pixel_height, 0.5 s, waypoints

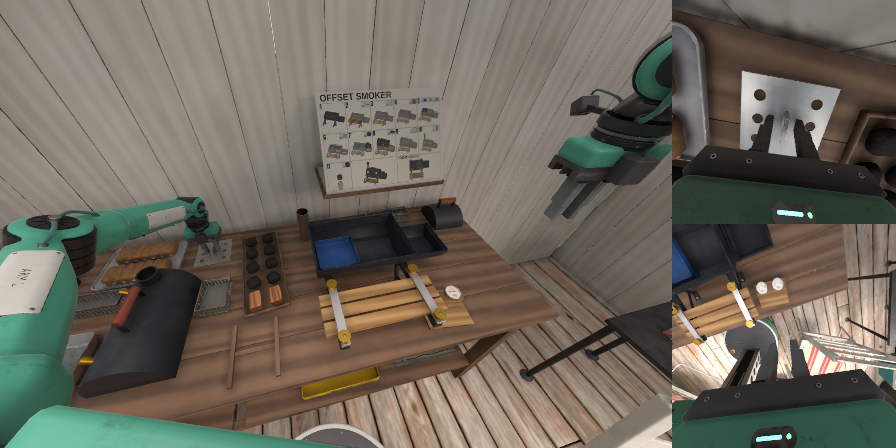R 388 236 304, 1 100 0, 100 -1 7, 18. L -490 661 603, 0 100 0, 97 0 25, 30. Base. Head 6 41. Camera 680, 0 66 75, 100 0 0

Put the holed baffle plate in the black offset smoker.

R561210444 L212248019500501500470 B500500500 E500500
